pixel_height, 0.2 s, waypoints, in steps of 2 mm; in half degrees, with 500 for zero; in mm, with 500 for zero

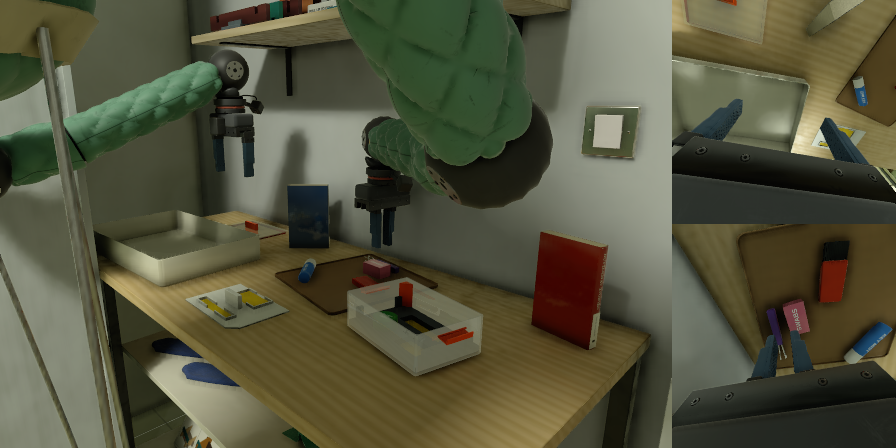R 93 288 971, -1 100 0, -81 -1 -59, 20. L -229 153 1089, 0 100 0, 68 0 -74, 110. Camera 1097, 0 25 97, 100 1 0

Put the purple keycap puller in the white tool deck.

R381244396500502499500 L233168472500500500500
